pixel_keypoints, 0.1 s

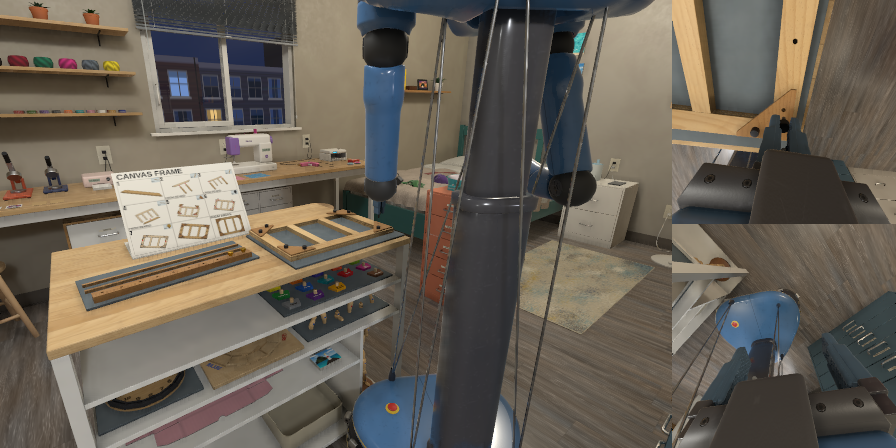R 524 -27 1215, 1 95 31, 99 -4 11, 94. L 170 -54 1393, 0 95 31, 83 -18 53, 12. Base. Camera 472, -1 -95 -31

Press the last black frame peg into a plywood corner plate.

R654435500634488500665486500 L543440504544484502540486507 B500500500
